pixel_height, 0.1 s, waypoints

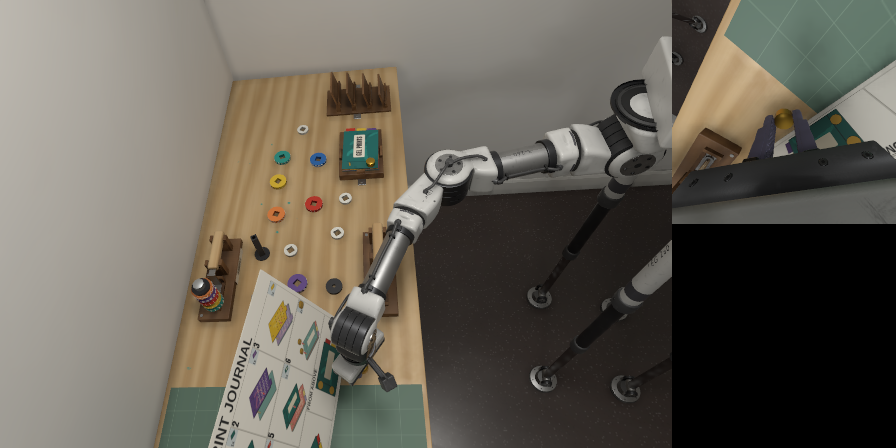R -56 952 265, 0 100 2, -61 1 -79, 25. Base. Camera 1008, -10 83 55, 99 12 0

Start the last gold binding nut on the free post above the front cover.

R344327086500442499486 B500500500
